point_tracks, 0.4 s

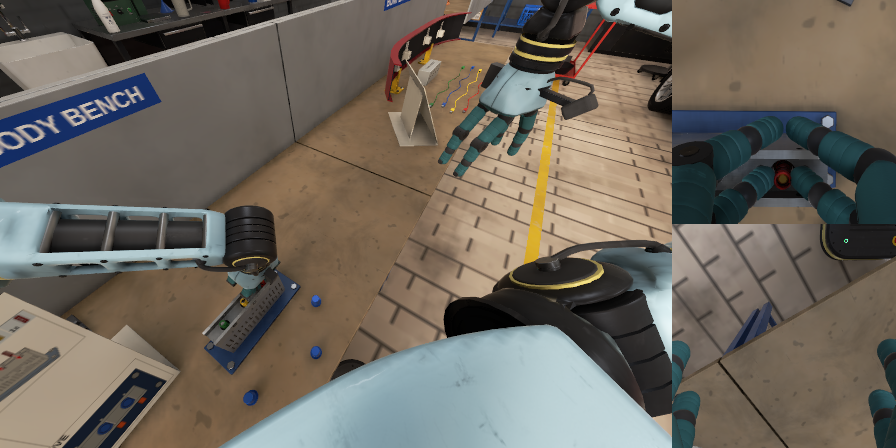R 258 -128 401, 0 61 79, -90 35 -27, 112, tips 19 -66 131, 19 66 131, -19 66 131, -19 -66 131. L -176 112 487, -28 42 86, 55 -66 51, 1, tips 19 9 131, 19 -8 131, -19 -13 131, -19 12 131. Base. Camera 568, 0 -61 -79
0: (524.1, 76.0, 0.306)
1: (504.6, 142.4, 0.419)
2: (451.6, 162.0, 0.383)
3: (0.019, -0.066, 0.131)
4: (0.019, 0.066, 0.131)
5: (-0.019, 0.066, 0.131)
6: (-0.019, -0.066, 0.131)
10: (251.9, 258.6, 0.384)
11: (257.4, 270.7, 0.492)
12: (250.4, 278.2, 0.482)
13: (0.019, 0.009, 0.131)
14: (0.019, -0.008, 0.131)
15: (-0.019, -0.013, 0.131)
16: (-0.019, 0.012, 0.131)
base: (0.000, 0.000, 0.000)

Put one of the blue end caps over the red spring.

10: (251.9, 258.6, 0.384)
11: (261.3, 266.6, 0.498)
12: (246.3, 282.6, 0.476)
13: (0.019, 0.021, 0.132)
14: (0.019, -0.020, 0.131)
15: (-0.019, -0.021, 0.131)
16: (-0.019, 0.020, 0.131)
